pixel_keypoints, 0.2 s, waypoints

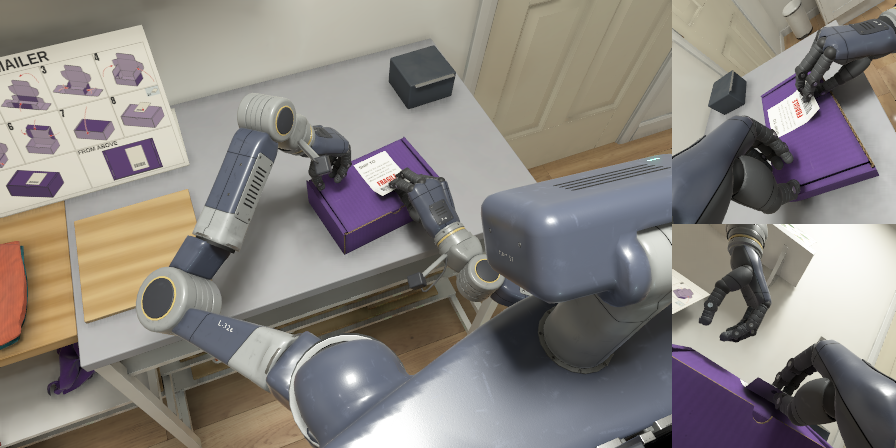R 121 -71 1031, -42 -37 83, -25 -83 -50, 0, tips 15 43 123, 24 54 125, 6 54 124, -10 43 56, -22 42 51. L -14 -83 1004, -4 59 80, -77 49 -40, 20, tips 15 -29 125, 21 -64 125, 4 -65 125, -12 -65 122, -27 -67 109. Base. Camera 1715, -2 -56 -83

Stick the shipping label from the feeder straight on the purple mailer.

R596476500562452501560435498t502512495i498493497m499493496r500500500l501499501 L494363500484439501499426499t500500500i500499501m500500500r500499500l500500500 B500500500
